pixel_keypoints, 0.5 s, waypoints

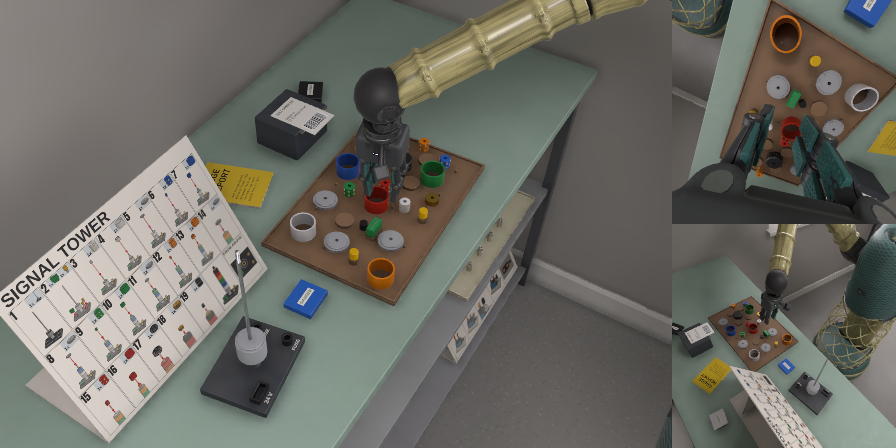R 87 -75 1386, 7 54 84, -94 -25 24, 36. Base. Camera 1122, 0 -68 -74

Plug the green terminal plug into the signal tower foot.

R530425534545488531523474532 B501500500
